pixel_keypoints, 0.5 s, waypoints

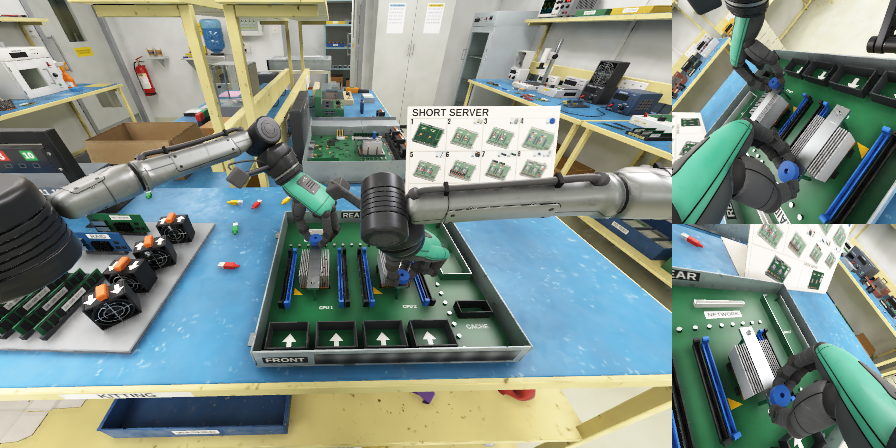R 119 92 454, -2 79 62, 78 -37 50, 18, tips 15 29 124, 24 62 125, 6 63 124, -10 42 56, -22 42 51. L -43 29 533, -1 78 63, -94 -22 26, 18, tips 15 -30 124, 24 -63 125, 6 -62 125, -10 -42 56, -22 -42 51. Base. Camera 433, 0 -79 -61

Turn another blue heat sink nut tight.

R578495504559574524571574482t504519494i498492498m500492497r500500500l500500500 L476446501477515504482524494t499479493i499509497m500507497r500500500l500500500 B500500500
